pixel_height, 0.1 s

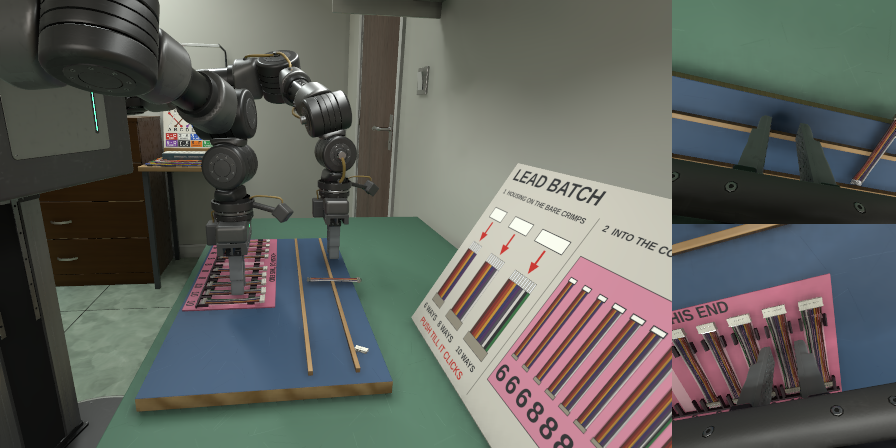R -164 299 636, 1 100 0, 14 0 -99, 23. L 1 294 805, 0 100 0, 13 0 -99, 28. Camera 339, 1 28 96, 100 -2 0

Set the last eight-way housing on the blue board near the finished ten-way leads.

R237274057500500501500 L332249046500500500500
